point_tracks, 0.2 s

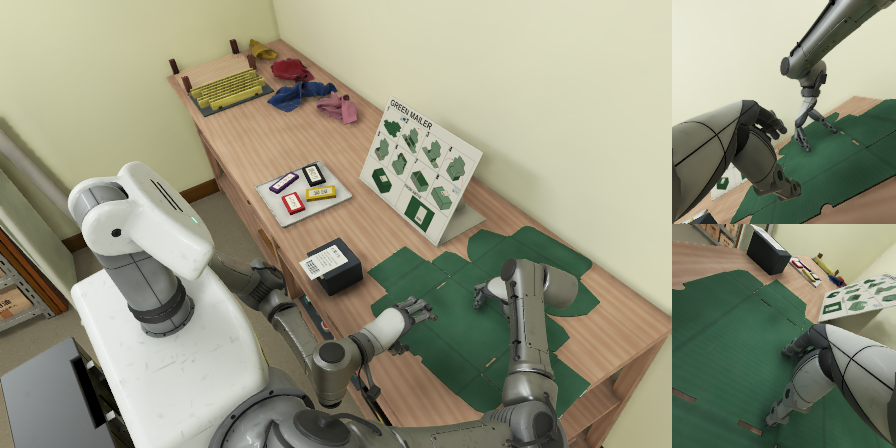R 391 226 1161, 14 71 69, -57 -51 64, 91, tips 10 -3 135, 25 104 137, 7 105 134, -11 108 131. L 181 240 1045, 60 24 76, -52 84 15, 78, tips 11 -4 134, 25 -99 135, 6 -98 135, -11 -98 131. Base. Camera 1016, -13 -73 -68
0: (499.0, 284.6, 1.078)
1: (512.5, 329.8, 1.125)
2: (476.9, 301.3, 1.196)
3: (0.010, -0.003, 0.135)
4: (0.025, 0.104, 0.137)
5: (0.007, 0.105, 0.134)
6: (-0.011, 0.108, 0.131)
10: (388.7, 327.5, 0.953)
11: (404.7, 349.0, 1.052)
12: (428.9, 313.5, 1.037)
13: (0.011, -0.004, 0.134)
14: (0.025, -0.099, 0.135)
15: (0.006, -0.098, 0.135)
16: (-0.011, -0.098, 0.131)
base: (0.000, 0.000, 0.000)

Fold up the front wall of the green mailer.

0: (497.8, 289.9, 1.093)
1: (509.2, 333.2, 1.141)
2: (478.7, 309.1, 1.204)
3: (0.010, 0.012, 0.137)
4: (0.025, 0.100, 0.138)
5: (0.006, 0.102, 0.136)
10: (390.9, 331.6, 0.957)
11: (408.1, 351.2, 1.055)
12: (430.1, 318.5, 1.041)
13: (0.012, -0.009, 0.134)
14: (0.025, -0.096, 0.135)
15: (0.006, -0.094, 0.135)
16: (-0.011, -0.094, 0.131)
